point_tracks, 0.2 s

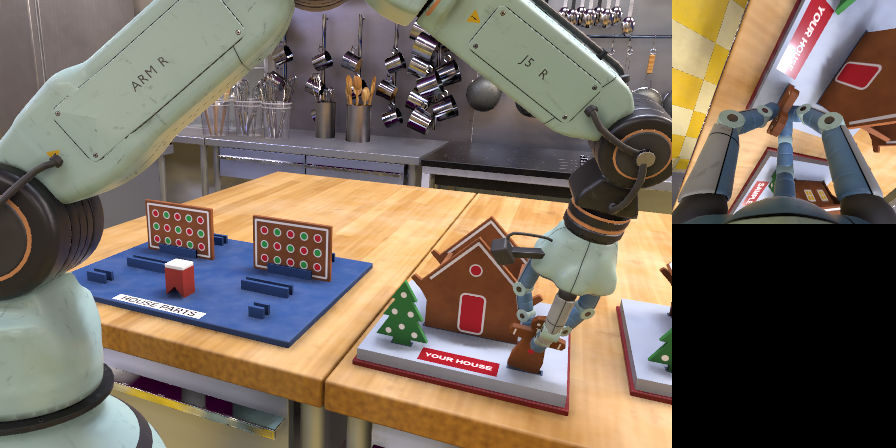R 245 130 655, -15 84 53, 38 -44 81, 4, tips 0 -14 147, 7 5 145, -6 5 145. Base. Camera 385, 3 -96 -28
0: (578.9, 250.7, 0.592)
1: (539.3, 338.4, 0.645)
2: (540.8, 326.0, 0.665)
3: (0.000, -0.014, 0.147)
4: (0.007, 0.005, 0.145)
5: (-0.006, 0.005, 0.145)
base: (0.000, 0.000, 0.000)

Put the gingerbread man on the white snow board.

0: (580.3, 240.7, 0.619)
1: (541.9, 332.2, 0.656)
2: (542.8, 324.7, 0.674)
3: (0.000, -0.005, 0.142)
4: (0.000, 0.000, 0.141)
5: (0.002, -0.002, 0.140)
